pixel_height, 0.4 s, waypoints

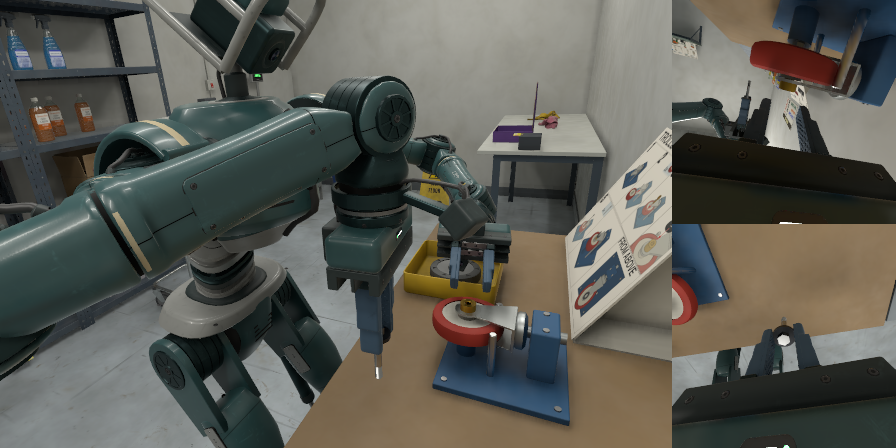R 24 245 340, 0 100 0, -40 0 -92, 25. L 176 299 521, -31 24 -92, 95 3 -32, 34. Base. Camera 419, -3 35 93, 100 7 0

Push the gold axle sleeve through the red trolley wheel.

R442274174501463500475 L468226152499500501500 B500500500
